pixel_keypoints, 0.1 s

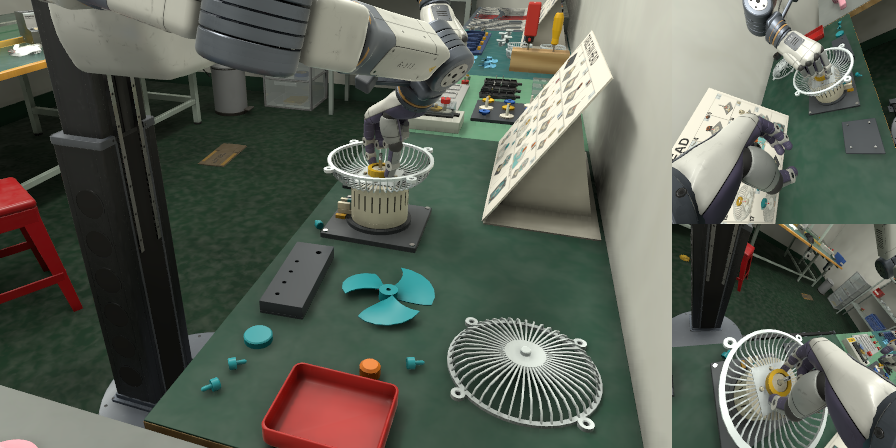R 74 -95 908, -2 88 47, -45 -43 78, 21, tips 16 22 124, 16 72 125, 7 45 63, -10 43 56, -22 42 50. L 186 -280 1074, 0 88 47, -19 -47 86, 24, tips 15 -27 124, 24 -66 126, 7 -67 125, -10 -41 66, -21 -39 60. Base. Camera 459, 0 -88 -48

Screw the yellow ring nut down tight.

R548306500548417507540410494t502526492i503474492m500500500r500500500l500500500 L600187500589280502598289498t500500500i500500500m500500500r500500500l500500500 B500500500
